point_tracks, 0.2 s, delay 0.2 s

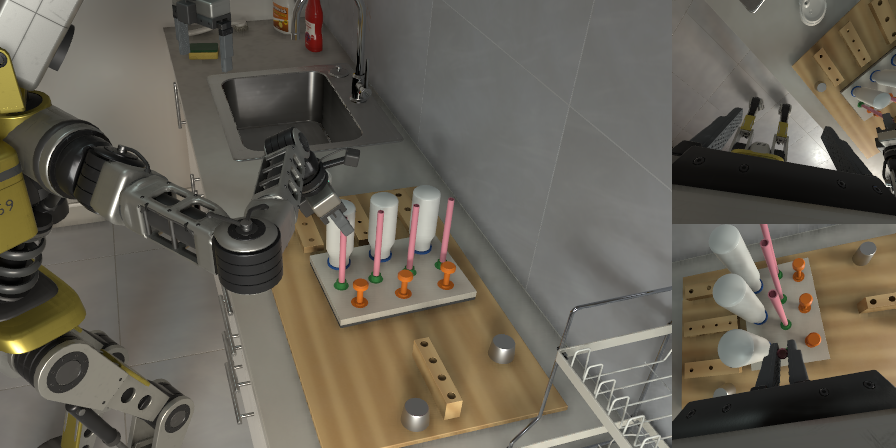R 16 2 1317, 46 60 65, 35 56 -75, 11. L -252 -323 1383, -2 81 58, 77 39 -51, 110. Base. Camera 949, 2 -81 -58
0: (311.9, 182.8, 1.238)
1: (340.4, 219.6, 1.329)
2: (346.5, 229.2, 1.305)
10: (198.8, -7.0, 1.313)
11: (227.6, 64.6, 1.350)
12: (182.0, 46.3, 1.416)
base: (0.000, 0.000, 0.000)

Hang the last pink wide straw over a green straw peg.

0: (311.9, 183.1, 1.239)
1: (338.8, 217.2, 1.336)
2: (348.4, 232.2, 1.299)
10: (198.9, -6.9, 1.313)
11: (227.6, 64.6, 1.350)
12: (182.0, 46.3, 1.416)
